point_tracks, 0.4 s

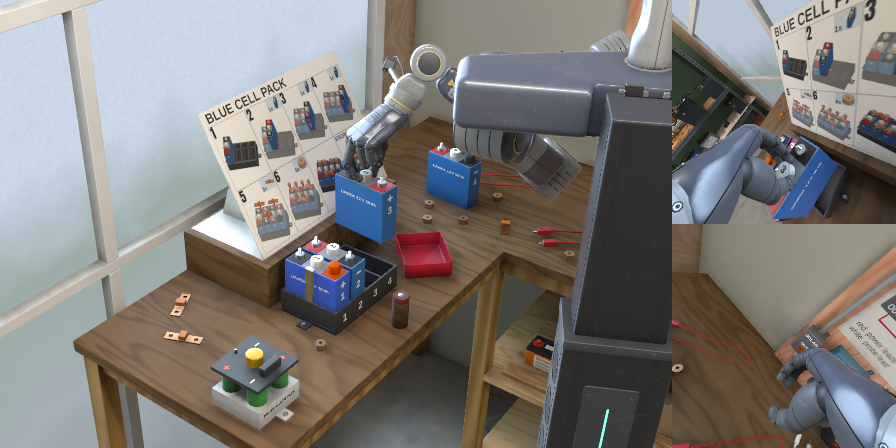R 558 -212 1992, -1 85 52, 35 -49 80, 34, tips 15 22 125, 24 72 125, 7 72 125, -10 40 66, -22 39 60. L 57 -99 1761, 0 85 52, 91 -21 35, 15, tips 14 -33 124, 24 -60 125, 7 -64 126, -10 -43 56, -22 -42 51. Base. Camera 1085, 1 -85 -52
0: (603.9, 71.9, 1.929)
1: (593.3, 129.5, 1.970)
2: (596.5, 119.3, 2.014)
3: (0.015, 0.022, 0.125)
4: (0.024, 0.072, 0.125)
5: (0.007, 0.072, 0.125)
6: (-0.010, 0.040, 0.066)
7: (-0.022, 0.039, 0.060)
10: (366.3, 112.9, 1.698)
11: (373.2, 169.0, 1.767)
12: (356.7, 172.4, 1.755)
13: (0.014, -0.033, 0.124)
14: (0.024, -0.060, 0.125)
15: (0.007, -0.064, 0.126)
16: (-0.010, -0.043, 0.056)
17: (-0.022, -0.042, 0.051)
base: (0.000, 0.000, 0.000)

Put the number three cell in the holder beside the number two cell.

0: (604.0, 72.1, 1.929)
1: (593.5, 129.7, 1.970)
2: (596.7, 119.5, 2.013)
4: (0.024, 0.071, 0.125)
5: (0.007, 0.071, 0.125)
7: (-0.021, 0.039, 0.060)
10: (354.1, 143.4, 1.693)
11: (357.5, 199.0, 1.760)
12: (348.1, 201.4, 1.752)
13: (0.016, -0.059, 0.114)
14: (0.021, -0.049, 0.121)
15: (0.006, -0.047, 0.117)
